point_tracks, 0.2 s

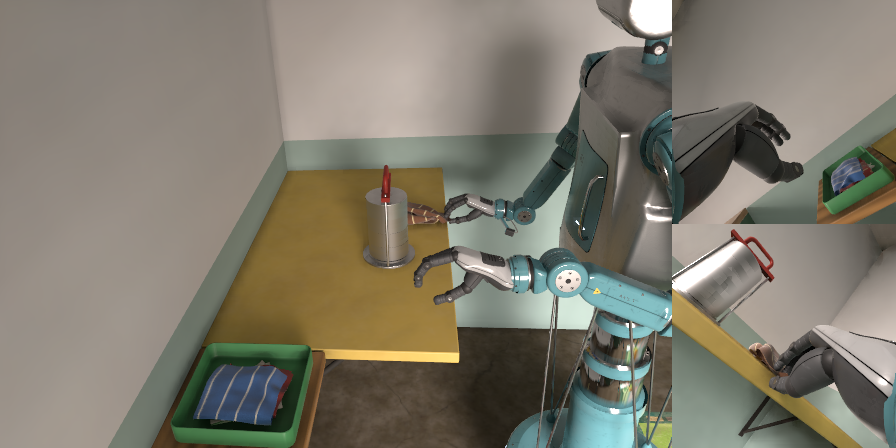R 360 -22 1753, -76 45 47, -61 -74 -27, 10, tips 16 34 125, 21 60 126, 4 59 126. L 168 114 990, -73 56 38, 67 67 32, 40, tips 15 -19 124, 21 -74 125, 4 -75 125. Base. Camera 865, -8 -87 -48
0: (482.9, 198.0, 1.697)
1: (452.0, 219.6, 1.757)
2: (446.7, 212.5, 1.749)
3: (0.016, 0.034, 0.125)
4: (0.021, 0.060, 0.126)
5: (0.004, 0.059, 0.126)
10: (486.0, 250.3, 0.945)
11: (440.0, 297.7, 1.000)
12: (418.9, 276.4, 0.981)
13: (0.015, -0.019, 0.124)
14: (0.021, -0.074, 0.125)
15: (0.004, -0.075, 0.125)
base: (0.000, 0.000, 0.000)

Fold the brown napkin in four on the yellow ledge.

0: (482.6, 197.2, 1.695)
1: (450.8, 217.8, 1.754)
2: (447.1, 212.9, 1.749)
3: (0.016, 0.039, 0.125)
4: (0.021, 0.054, 0.126)
5: (0.004, 0.053, 0.126)
10: (486.1, 250.3, 0.945)
11: (440.0, 297.7, 1.000)
12: (419.0, 276.4, 0.981)
13: (0.015, -0.019, 0.125)
14: (0.021, -0.075, 0.126)
